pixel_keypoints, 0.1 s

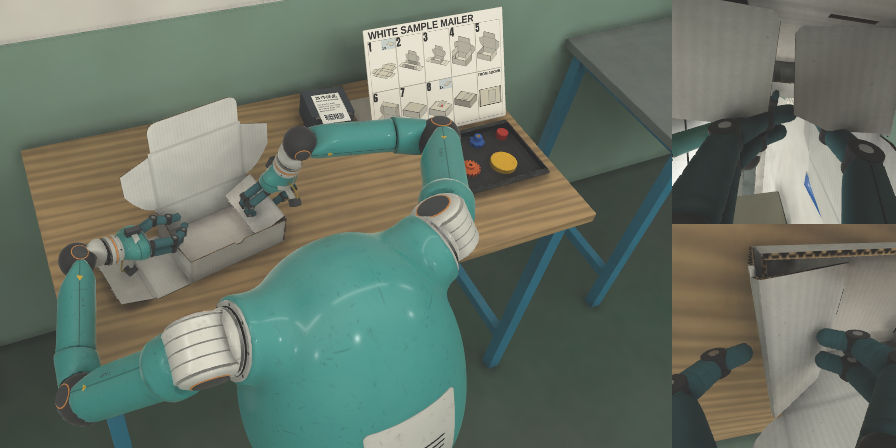R -170 -41 1703, -40 55 73, -75 26 -61, 55, tips 0 -36 134, 12 36 135, -12 35 135. L -340 11 1606, 75 -26 61, -62 -59 51, 22, tips 0 38 152, 12 3 140, -12 -4 145. Base. Camera 2123, 10 -66 -75

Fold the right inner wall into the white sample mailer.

R443428501439466501413479501i500500500m500500500 L295534506339502506351521504t500503500i500499500m500500500 B500500500
